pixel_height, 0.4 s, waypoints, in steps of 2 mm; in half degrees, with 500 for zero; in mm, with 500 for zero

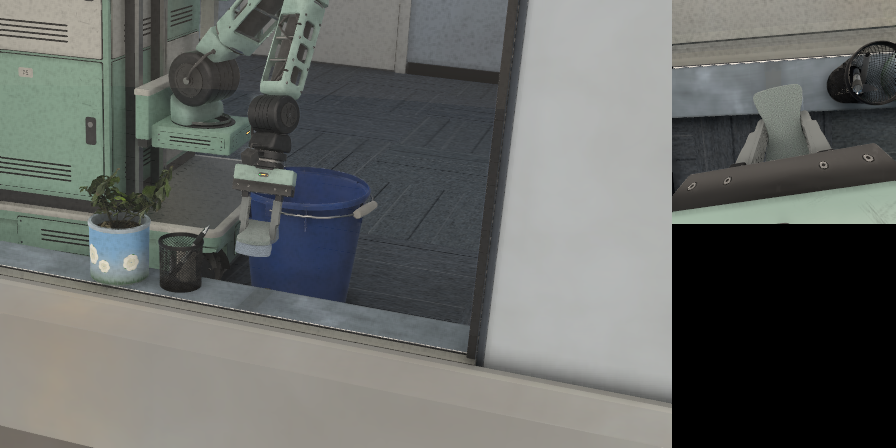R -108 623 1738, -7 94 -34, -99 -3 13, 44. Camera 871, 2 33 95, 100 -6 0

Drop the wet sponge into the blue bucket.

R265211139505493501499
